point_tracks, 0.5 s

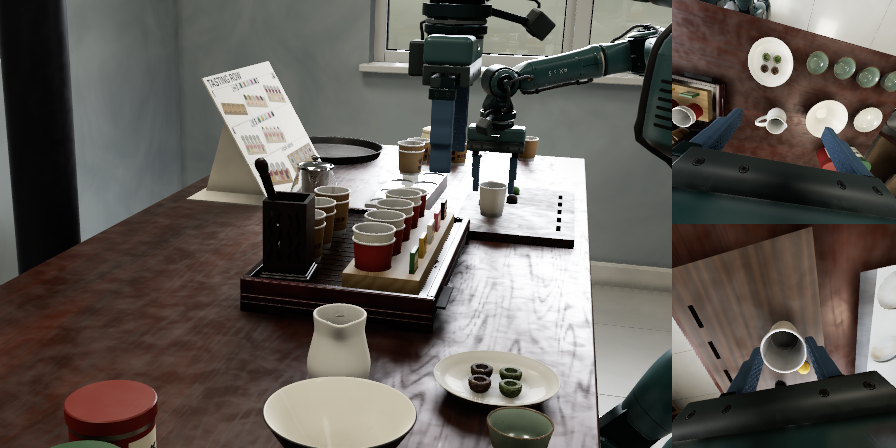R 316 -76 1750, -1 96 28, -97 -8 24, 58. L 120 -79 925, -2 96 27, -26 26 -93, 110. Base. Camera 476, 2 -96 -27
0: (496.2, 125.7, 1.717)
1: (512.2, 186.4, 1.741)
2: (472.8, 183.5, 1.760)
10: (454.5, 33.5, 0.892)
11: (438.8, 160.7, 0.864)
12: (455.7, 138.5, 0.985)
base: (0.000, 0.000, 0.000)

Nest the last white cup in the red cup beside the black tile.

0: (495.1, 93.8, 1.691)
1: (510.8, 155.9, 1.715)
2: (471.6, 153.3, 1.734)
10: (454.6, 33.7, 0.892)
11: (438.9, 160.9, 0.865)
12: (455.8, 138.7, 0.986)
